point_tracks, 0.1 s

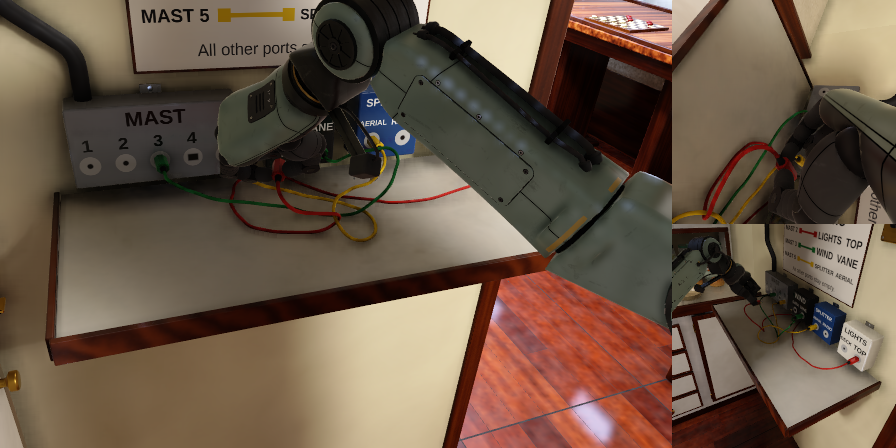R -69 -61 705, 12 30 95, -99 9 10, 2, tips 21 40 129, 24 70 132, 8 54 75, -13 52 67. Camera 415, 6 -85 -52
0: (252.6, 127.2, 0.591)
1: (287.1, 171.5, 0.704)
2: (268.9, 173.4, 0.706)
3: (0.021, 0.040, 0.129)
4: (0.024, 0.070, 0.132)
5: (0.008, 0.054, 0.075)
6: (-0.013, 0.052, 0.067)

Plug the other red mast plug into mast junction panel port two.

0: (218.9, 130.1, 0.580)
1: (251.0, 174.0, 0.695)
2: (234.4, 177.1, 0.694)
3: (0.025, 0.059, 0.119)
4: (0.028, 0.052, 0.120)
5: (0.008, 0.054, 0.076)
